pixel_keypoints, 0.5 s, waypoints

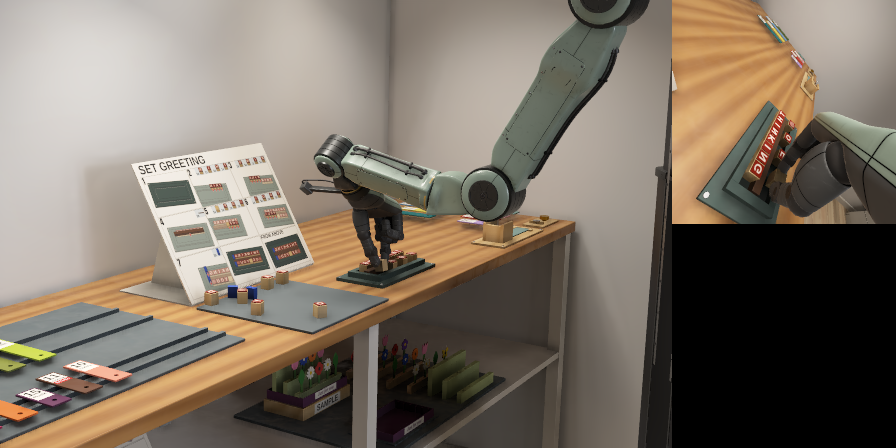R 94 70 2227, 16 98 9, 60 -17 78, 5, tips 20 39 148, 21 72 150, 8 54 78, -13 51 69. Base. Camera 1419, 1 -98 -20

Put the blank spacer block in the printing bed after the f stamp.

R542471496541554502545552499t500504499i501495499m500500500r500500500 B500500499
